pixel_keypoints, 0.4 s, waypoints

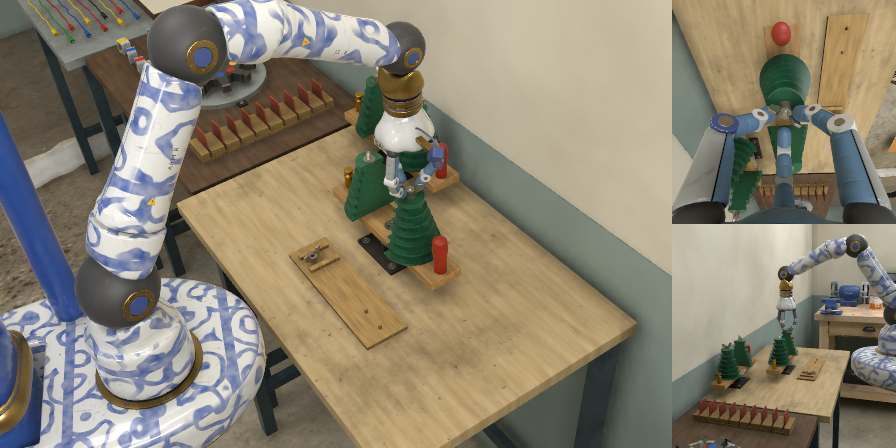R 117 -68 1336, 10 73 67, -99 5 9, 22, tips 0 -19 146, 17 10 147, -16 10 147. Base. Camera 1040, -10 -74 -67

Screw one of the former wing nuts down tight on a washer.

R571347500582445492568428507t500500500i499500500m500500500 B500500500
